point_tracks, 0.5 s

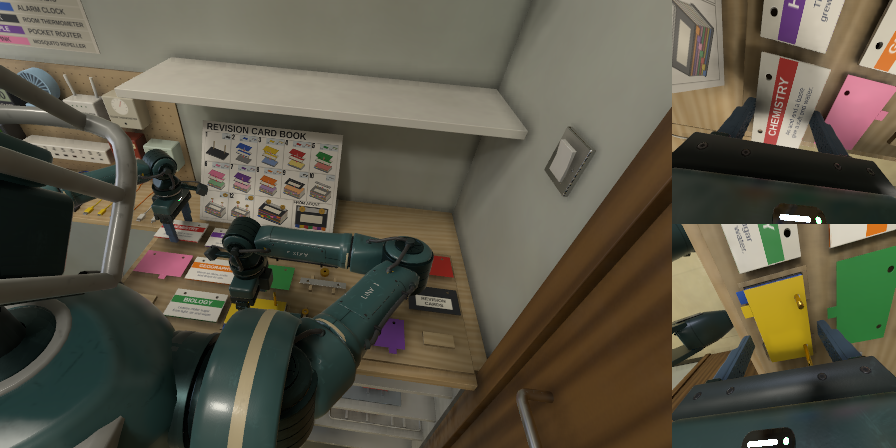R -185 182 757, -5 76 65, 12 -64 76, 88. L -441 11 947, -6 75 66, -12 65 -75, 75. Base. Camera 700, 6 -76 -65
0: (247.7, 267.8, 0.678)
1: (246.3, 323.8, 0.716)
2: (260.7, 284.4, 0.798)
10: (168.8, 192.9, 0.867)
11: (172.0, 238.4, 0.911)
12: (187.7, 216.4, 0.982)
base: (0.000, 0.000, 0.000)

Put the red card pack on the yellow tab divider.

0: (296.4, 241.1, 0.684)
1: (292.6, 298.1, 0.721)
2: (302.3, 261.7, 0.803)
10: (186.6, 202.3, 0.773)
11: (189.8, 251.8, 0.818)
12: (204.5, 227.9, 0.885)
